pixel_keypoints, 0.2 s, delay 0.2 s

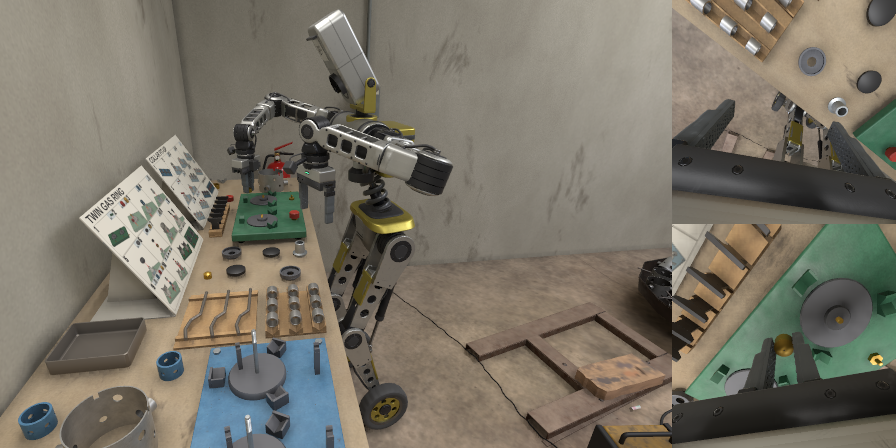R -331 -134 1454, -1 91 41, 43 -36 83, 21. L -52 -34 999, -1 92 40, -57 -33 75, 110. Base. Camera 571, 1 -92 -40

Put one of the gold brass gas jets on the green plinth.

R418411439419461447422458436 L479412500 B500500500
